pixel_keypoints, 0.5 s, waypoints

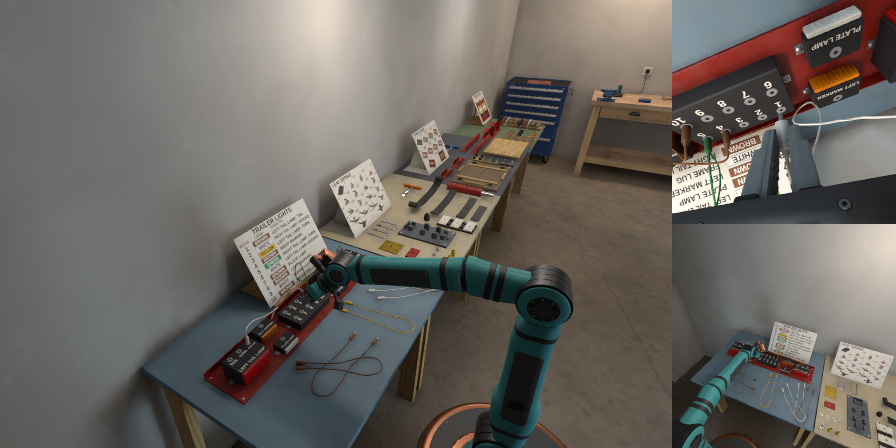R -100 263 1347, -54 56 63, -59 28 -75, 11. Base. Camera 1859, -1 -87 -49

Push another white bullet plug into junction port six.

R481616540463626538460630545
